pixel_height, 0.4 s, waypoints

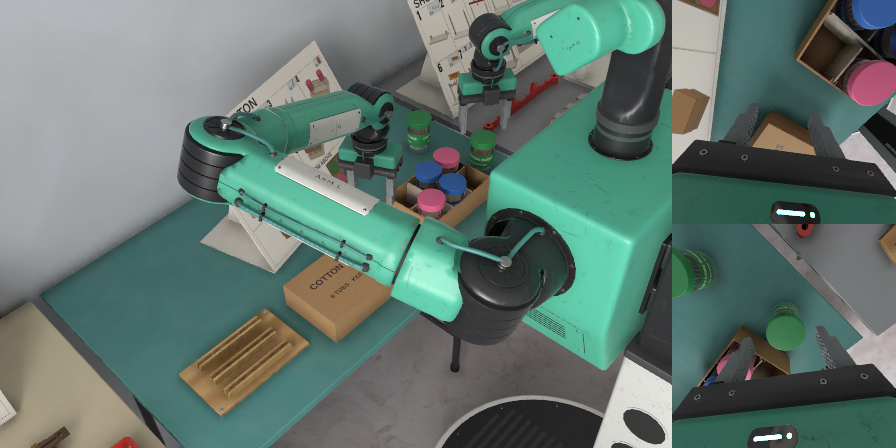R 258 915 1267, 0 100 -1, 99 0 11, 78. L 11 918 1057, 1 100 0, 93 -1 -37, 64. Base. Camera 1028, -4 68 73, 100 7 0

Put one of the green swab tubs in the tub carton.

R482123114500500500500 L347211105499447500500 B500500500
